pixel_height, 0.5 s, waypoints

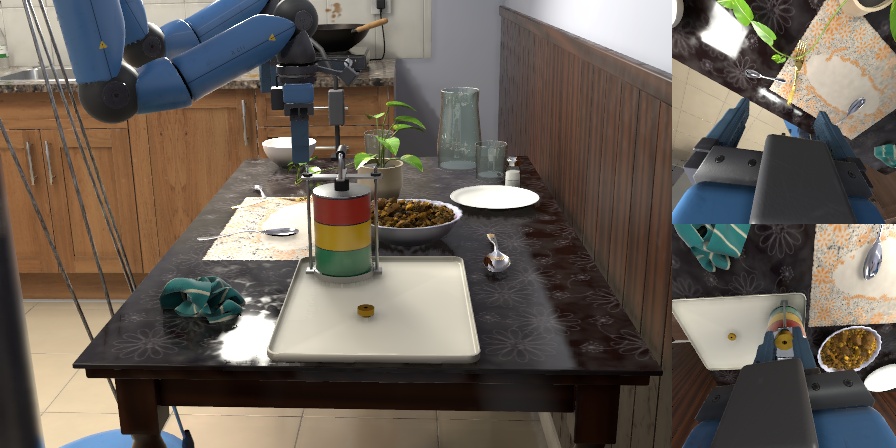R -69 301 1393, 0 100 0, -5 0 100, 26. L -155 264 1922, 0 100 0, 32 0 -95, 94. Base. Camera 525, -1 29 96, 100 3 0

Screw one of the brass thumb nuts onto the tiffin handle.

R305157216501500499474 L271089261 B500500500
